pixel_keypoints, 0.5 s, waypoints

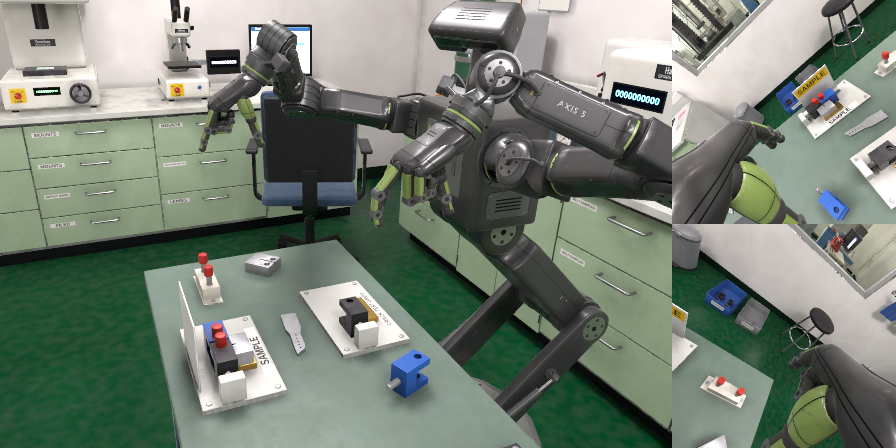R -212 -162 1129, -1 92 40, -94 12 -31, 72, tips 15 -12 123, 15 105 124, 6 43 75, -10 40 66, -21 38 62. L 116 -18 834, -1 92 40, 94 -12 31, 96, tips 15 12 123, 23 -106 124, 6 -106 125, -10 -40 66, -21 -39 60. Base. Camera 611, 2 -92 -40

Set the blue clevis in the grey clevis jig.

R391290500t500500500i500500501m500501500r500500499l500500498 L580392509603500505545512512t500487501i501515501m500513500r499499501l500500500 B500500500
